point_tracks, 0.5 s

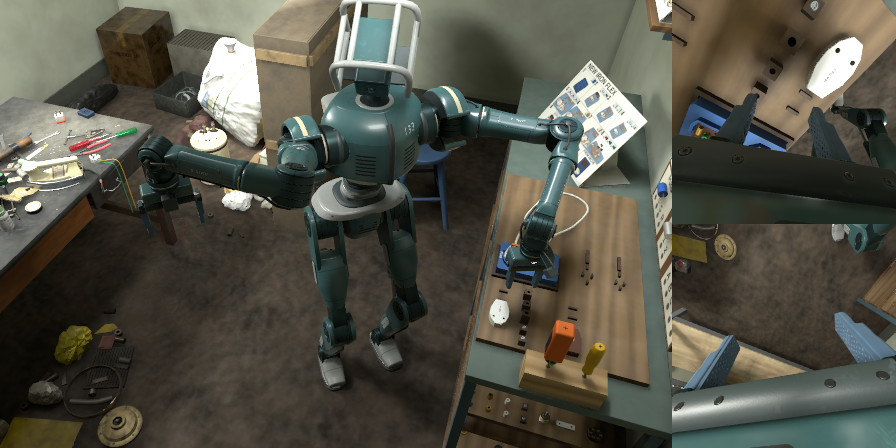R -383 -1 1318, 0 72 69, 94 -25 25, 110. L 505 160 1494, 1 73 68, -100 3 -2, 60. Base. Camera 1253, 0 -72 -69
0: (164.4, 183.8, 1.235)
1: (147.6, 229.2, 1.301)
2: (202.3, 215.8, 1.334)
10: (531.2, 251.3, 1.411)
11: (506.3, 282.5, 1.493)
12: (535.4, 281.4, 1.494)
base: (0.000, 0.000, 0.000)

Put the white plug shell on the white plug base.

0: (164.3, 183.8, 1.235)
1: (147.6, 229.3, 1.301)
2: (202.3, 215.8, 1.334)
10: (511.9, 271.1, 1.392)
11: (487.3, 297.5, 1.483)
12: (517.8, 304.9, 1.464)
